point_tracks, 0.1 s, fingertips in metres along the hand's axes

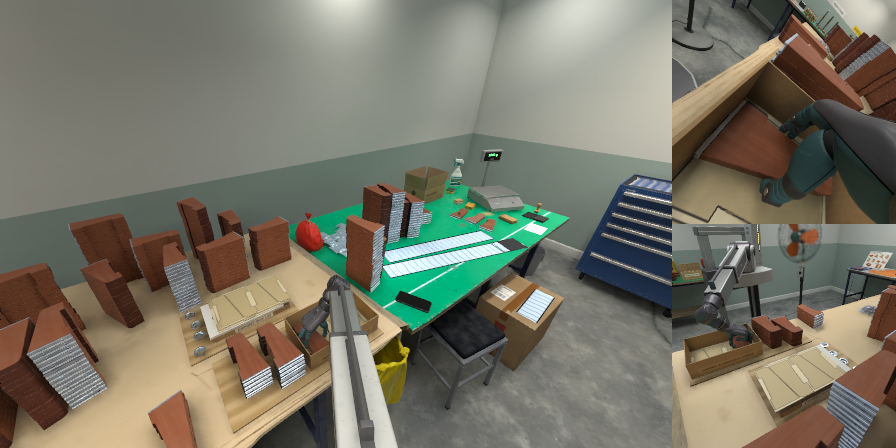R -83 441 1017, -3 89 46, -84 22 -50, 69, tips 15 5 122, 24 88 123, 6 89 123, -8 29 71, -17 31 63. Base. Camera 904, 0 -88 -48
0: (313.3, 315.5, 0.963)
1: (323.4, 333.4, 1.040)
2: (303.0, 343.7, 0.995)
3 thumb: (0.015, 0.005, 0.122)
4 index: (0.024, 0.088, 0.123)
5 middle: (0.006, 0.089, 0.123)
6 ring: (-0.008, 0.029, 0.071)
7 little: (-0.017, 0.031, 0.063)
base: (0.000, 0.000, 0.000)

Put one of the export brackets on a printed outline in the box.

0: (316.7, 313.4, 0.969)
1: (323.5, 333.3, 1.041)
2: (303.4, 341.8, 0.994)
4 index: (0.024, 0.089, 0.123)
6 ring: (-0.008, 0.029, 0.074)
7 little: (-0.018, 0.032, 0.069)
